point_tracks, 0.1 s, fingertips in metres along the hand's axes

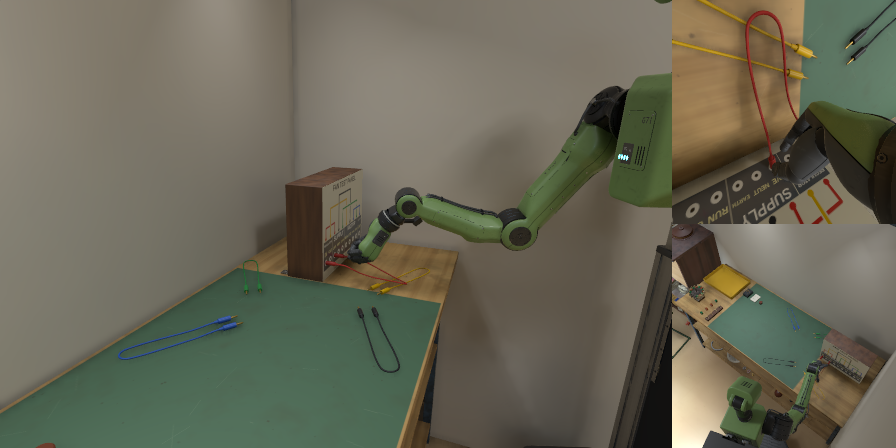R 50 78 1163, -62 19 77, -27 86 -43, 9, tips 15 29 124, 15 64 126, 7 43 74, -10 40 66. Base. Camera 478, 1 -96 -28
0: (381.8, 244.1, 1.071)
1: (353.6, 245.8, 1.169)
2: (351.0, 254.9, 1.157)
3 thumb: (0.015, 0.029, 0.124)
4 index: (0.015, 0.064, 0.126)
5 middle: (0.007, 0.043, 0.074)
6 ring: (-0.010, 0.040, 0.066)
base: (0.000, 0.000, 0.000)

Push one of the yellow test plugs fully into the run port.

0: (388.3, 241.7, 1.063)
1: (359.0, 243.0, 1.160)
2: (356.1, 252.1, 1.147)
4 index: (0.015, 0.064, 0.125)
5 middle: (0.006, 0.043, 0.074)
